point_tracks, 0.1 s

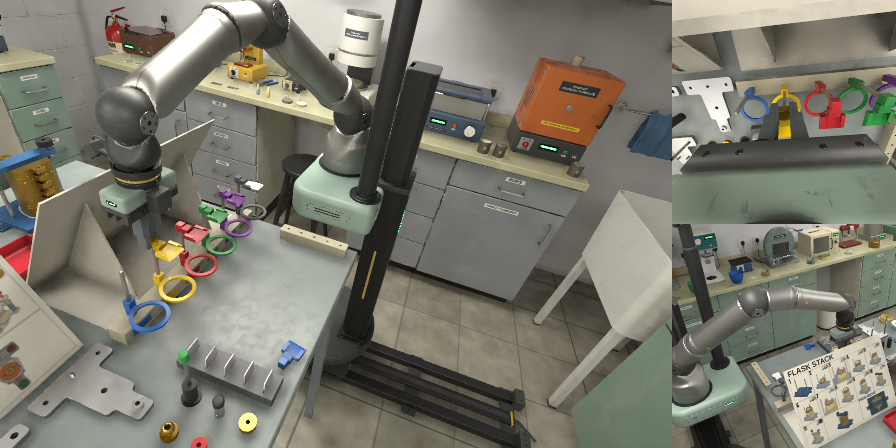R -330 25 621, -17 79 59, 32 -52 79, 13. Base. Camera 591, 14 -80 -58
0: (138.2, 178.8, 0.550)
1: (141.7, 242.6, 0.608)
2: (155.6, 232.2, 0.634)
base: (0.000, 0.000, 0.000)

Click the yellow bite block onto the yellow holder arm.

0: (139.0, 182.1, 0.554)
1: (145.2, 243.1, 0.617)
2: (153.6, 236.7, 0.633)
